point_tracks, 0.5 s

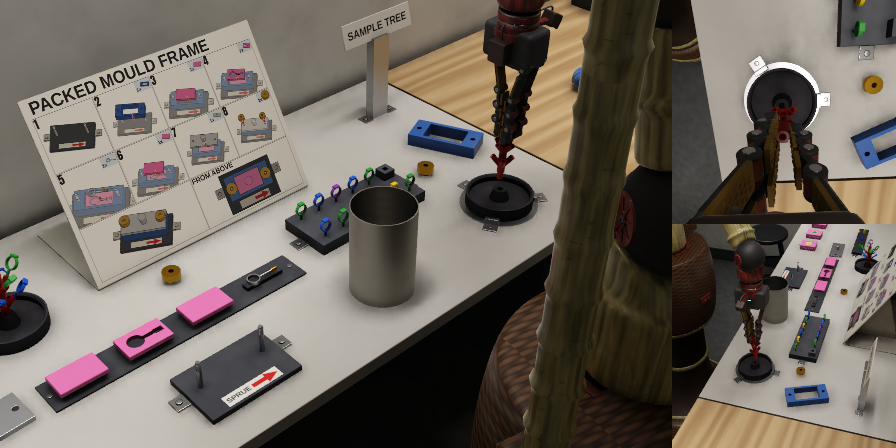R 275 -157 1554, 0 81 59, -66 -44 61, 10. Camera 1739, -1 -81 -59
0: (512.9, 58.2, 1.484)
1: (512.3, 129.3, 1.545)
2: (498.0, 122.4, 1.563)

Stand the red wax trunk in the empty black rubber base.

0: (512.3, 62.5, 1.487)
1: (509.7, 132.0, 1.551)
2: (500.1, 127.3, 1.564)
